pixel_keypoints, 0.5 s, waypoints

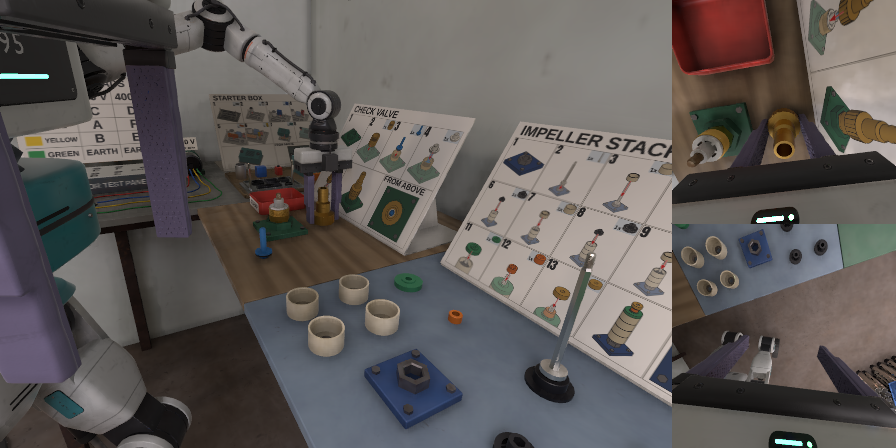R -122 24 206, -2 92 38, 3 38 -92, 128. L -33 -20 870, -3 92 38, 89 -15 43, 55. Base. Camera 330, 2 -92 -38

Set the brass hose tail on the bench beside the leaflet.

R237213499 L486417501502484506468493497 B500500500
